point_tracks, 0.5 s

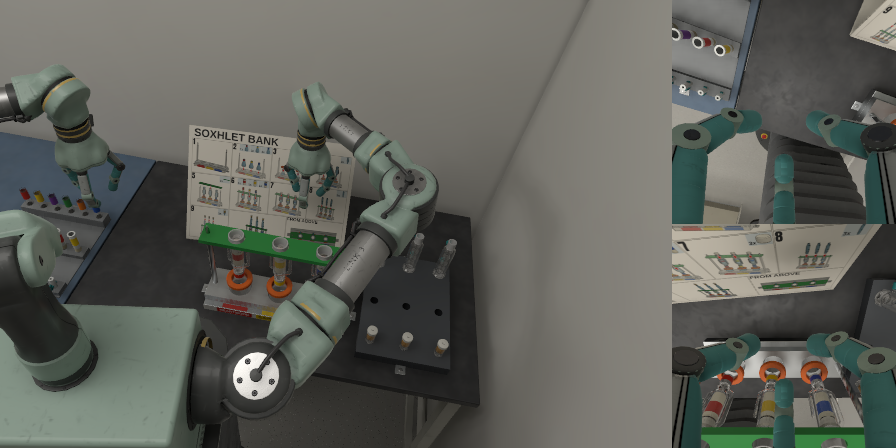R -67 -70 1092, -10 66 74, 77 52 -36, 46, tips 0 -31 147, 26 15 147, -26 15 147. L -499 -69 992, -10 66 74, 75 -44 49, 44, tips 0 30 147, 26 -15 147, -26 -15 147. Base. Camera 1008, 10 -67 -74
0: (309.3, 152.2, 1.003)
1: (295.5, 185.5, 1.104)
2: (316.8, 199.7, 1.081)
3: (0.000, -0.031, 0.147)
4: (0.026, 0.015, 0.147)
5: (-0.026, 0.015, 0.147)
10: (79.1, 145.1, 0.903)
11: (111.5, 184.2, 1.008)
12: (81.1, 196.5, 0.976)
13: (0.000, 0.030, 0.147)
14: (0.026, -0.015, 0.147)
15: (-0.026, -0.015, 0.147)
base: (0.000, 0.000, 0.000)

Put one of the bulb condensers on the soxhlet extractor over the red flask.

0: (354.7, 159.9, 1.004)
1: (336.7, 192.4, 1.105)
2: (359.0, 206.9, 1.081)
3: (0.000, -0.030, 0.147)
4: (0.027, 0.015, 0.147)
5: (-0.026, 0.016, 0.147)
10: (79.2, 145.1, 0.903)
11: (111.6, 184.1, 1.008)
12: (80.9, 196.5, 0.976)
